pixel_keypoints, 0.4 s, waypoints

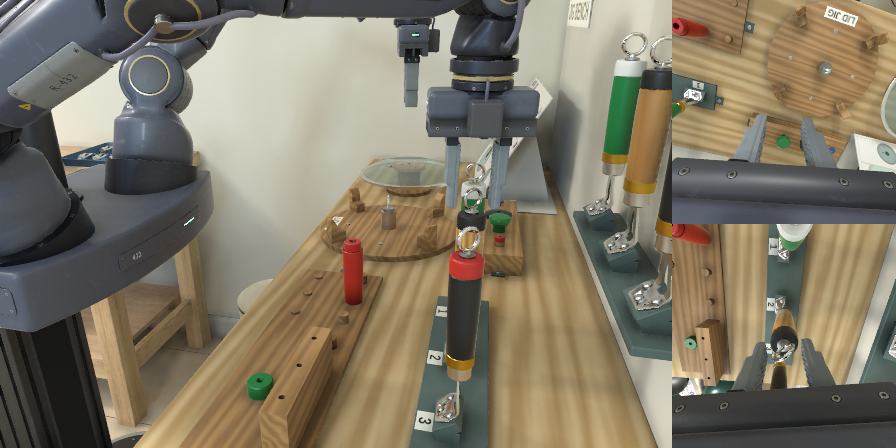R 157 -32 593, 2 93 37, 99 2 -10, 37. L 132 -223 913, 3 93 37, 8 -37 93, 37. Base. Camera 421, -3 -93 -37

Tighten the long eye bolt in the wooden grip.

R644298501622467462647449536 L575203500 B500500500
